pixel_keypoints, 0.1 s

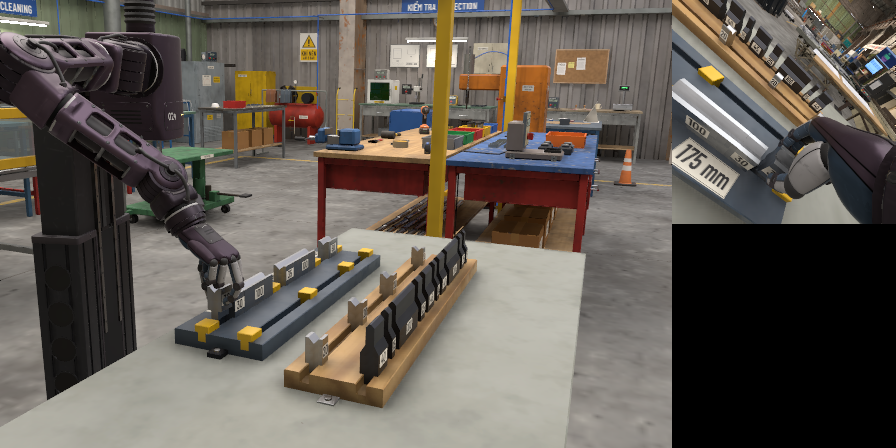R -183 113 1001, -3 97 22, 91 12 -39, 21, tips 14 22 104, 21 55 106, 5 55 105, -8 35 47, -18 35 43. Base. Camera 404, 2 -98 -22

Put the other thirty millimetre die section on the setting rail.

R384495500379603497392607503t503523492i498486495m499491496r500500500l500500500 B500500500
